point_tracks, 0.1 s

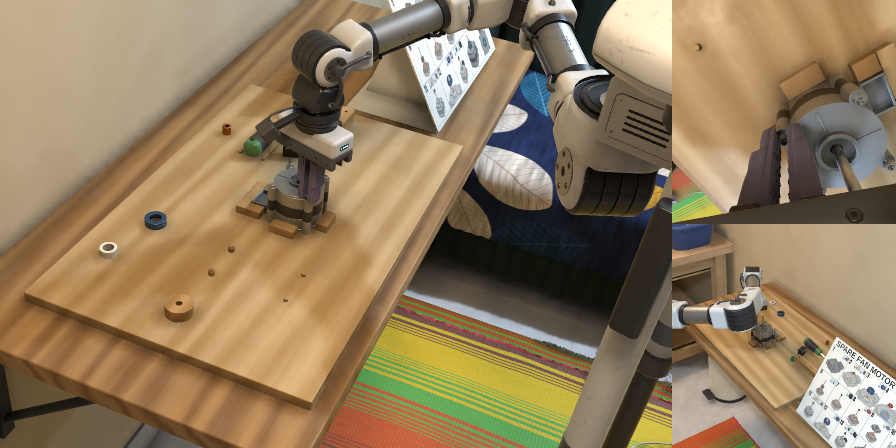R -40 -49 1387, -9 80 60, -76 -45 48, 8. Base. Camera 898, 9 -79 -60
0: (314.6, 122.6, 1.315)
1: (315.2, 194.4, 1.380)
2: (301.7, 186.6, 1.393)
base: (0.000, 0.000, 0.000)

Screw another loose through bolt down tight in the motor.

0: (314.8, 121.5, 1.314)
1: (319.1, 195.5, 1.376)
2: (298.2, 183.5, 1.396)
